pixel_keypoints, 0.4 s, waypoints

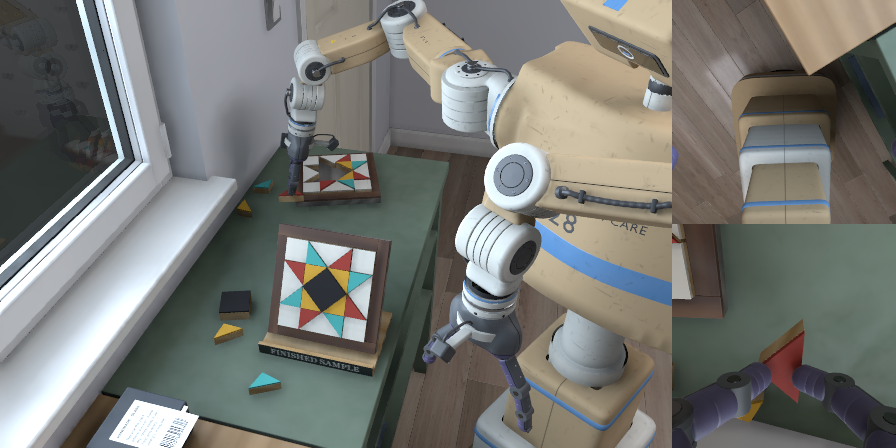R -102 -85 1467, -18 79 58, 5 60 -80, 12, tips 0 -16 146, 0 13 146. L 177 207 810, 3 80 60, -69 -42 59, 126, tips 0 75 146, 0 -74 147. Base. Camera 1730, -3 -80 -60

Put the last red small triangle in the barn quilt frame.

R477346557472405556469411564t500510496i500486494 L648641500593694500686792500 B501500500
